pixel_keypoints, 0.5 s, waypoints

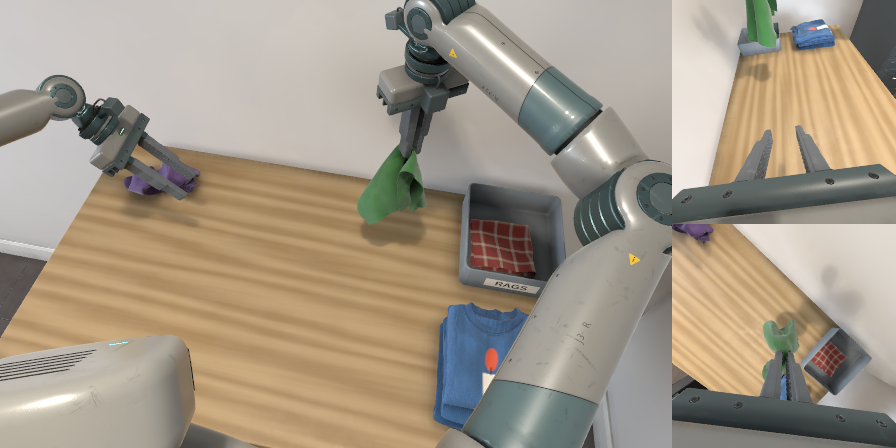R 127 -132 854, -2 53 85, 93 -31 21, 8. L -305 -82 1003, 65 52 55, -16 81 -57, 43. Base. Camera 961, 2 -58 -81

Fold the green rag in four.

R541292424528387428538376433 L306417500359480470371439475 B500500500
